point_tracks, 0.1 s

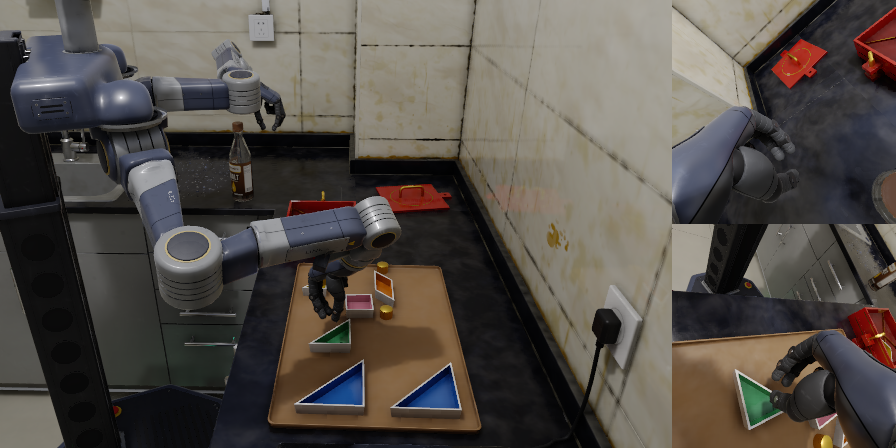R -11 168 1037, 7 92 39, -70 -23 68, 10, tips 15 35 125, 24 59 126, 7 59 125, -9 40 66, -21 39 59. L -205 -300 1672, 0 89 45, -100 -1 1, 18, tips 15 -31 124, 23 -64 126, 6 -64 125, -10 -40 66, -21 -39 60. Base. Camera 684, 0 -89 -45
0: (324.4, 254.7, 0.990)
1: (334.8, 314.3, 1.027)
2: (324.0, 309.0, 1.047)
3: (0.015, 0.035, 0.125)
4: (0.024, 0.059, 0.126)
5: (0.007, 0.059, 0.125)
6: (-0.009, 0.040, 0.066)
7: (-0.021, 0.039, 0.059)
10: (265.7, 85.0, 1.618)
11: (261.5, 124.5, 1.672)
12: (274.0, 124.7, 1.671)
13: (0.015, -0.031, 0.124)
14: (0.023, -0.064, 0.126)
15: (0.006, -0.064, 0.125)
16: (-0.010, -0.040, 0.066)
17: (-0.021, -0.039, 0.060)
base: (0.000, 0.000, 0.000)

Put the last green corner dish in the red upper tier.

0: (324.5, 256.6, 0.992)
1: (335.2, 316.1, 1.028)
2: (324.2, 310.8, 1.048)
5: (0.007, 0.060, 0.125)
6: (-0.010, 0.040, 0.065)
7: (-0.021, 0.040, 0.059)
10: (265.7, 85.1, 1.618)
11: (261.5, 124.6, 1.672)
12: (274.0, 124.7, 1.672)
